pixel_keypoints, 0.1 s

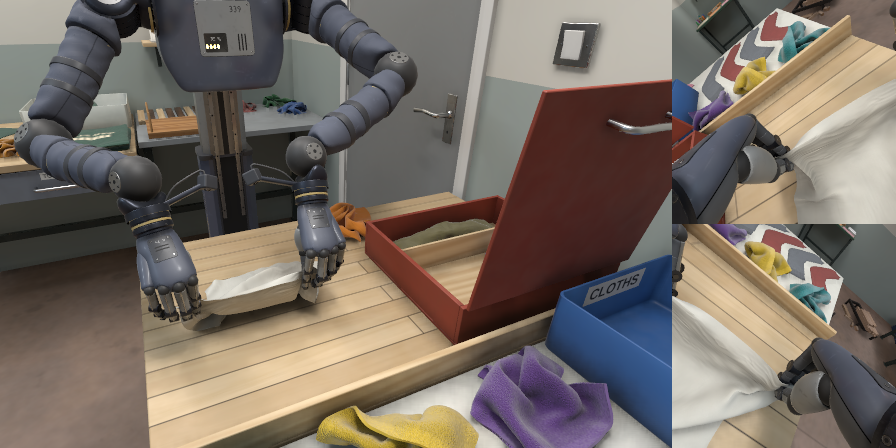R -234 138 669, 3 83 55, 51 46 -73, 0, tips 13 40 124, 21 47 125, 4 48 126, -12 47 121, -28 49 109. L -51 101 745, -11 87 49, -37 -49 79, 0, tips 14 -44 125, 21 -53 126, 4 -51 125, -12 -47 122, -27 -49 110. Base. Camera 1304, 1 -89 -46

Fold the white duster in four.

R338537500355619500358630500t507534482i497480490m501489493r500500500 L477495499t506463480i497523490m501511494r500499500l500500500 B500500500
